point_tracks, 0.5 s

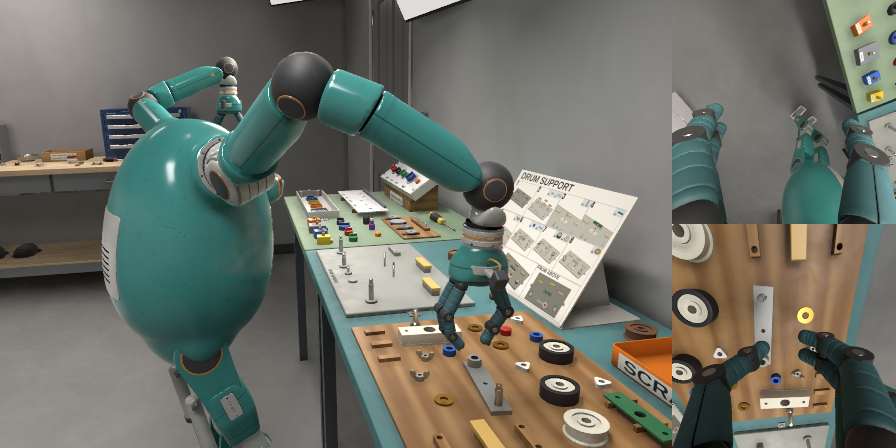R 209 173 815, -4 97 23, -98 0 -18, 31, tips 0 -25 145, 12 23 146, -12 24 147. L -359 -288 1799, 1 97 25, 94 8 -33, 126, tips 0 75 145, 12 -74 147, -12 -74 147. Base. Camera 469, -2 -97 -24
0: (478.4, 261.0, 0.787)
1: (485.7, 334.4, 0.820)
2: (454.7, 335.6, 0.811)
3: (0.000, -0.025, 0.145)
4: (0.012, 0.023, 0.146)
5: (-0.012, 0.024, 0.147)
10: (227.7, 102.7, 1.768)
11: (248.9, 139.2, 1.775)
12: (211.4, 138.2, 1.823)
13: (0.000, 0.075, 0.145)
14: (0.012, -0.074, 0.147)
15: (-0.012, -0.074, 0.147)
base: (0.000, 0.000, 0.000)

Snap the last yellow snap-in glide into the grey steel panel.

0: (499.5, 308.5, 0.669)
1: (508.1, 392.4, 0.700)
2: (471.8, 394.9, 0.691)
4: (0.012, 0.024, 0.146)
5: (-0.012, 0.023, 0.147)
10: (227.8, 102.7, 1.768)
11: (248.9, 139.2, 1.775)
12: (211.4, 138.1, 1.823)
